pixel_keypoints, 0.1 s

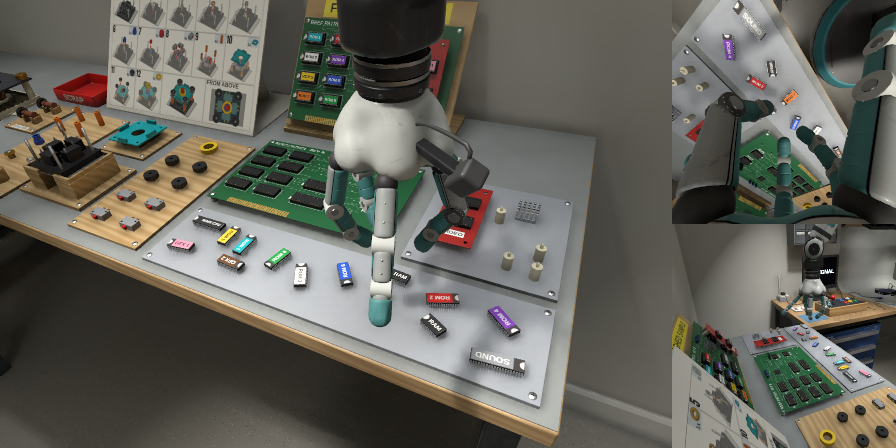R 55 6 444, 7 77 64, -88 -24 40, 39, tips 0 -33 146, 113 -37 129, 14 20 147, -14 20 146, -113 -37 129. Camera 406, -7 -77 -64

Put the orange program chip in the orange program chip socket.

R549376547571536545529519532t500511500i500500500m498497500r502497500l500500500
